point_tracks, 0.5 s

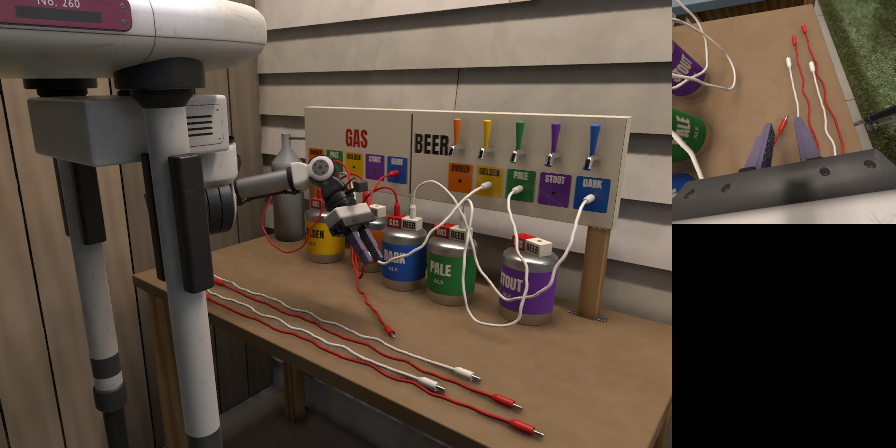R 76 71 1109, 47 85 -24, -63 14 -76, 28. Base. Camera 539, -1 -96 -27
0: (343.9, 209.2, 1.138)
1: (376.8, 254.0, 1.127)
2: (363.8, 258.1, 1.090)
base: (0.000, 0.000, 0.000)

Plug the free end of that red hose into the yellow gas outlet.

0: (365.8, 245.8, 1.240)
1: (389.9, 286.3, 1.174)
2: (369.9, 288.7, 1.161)
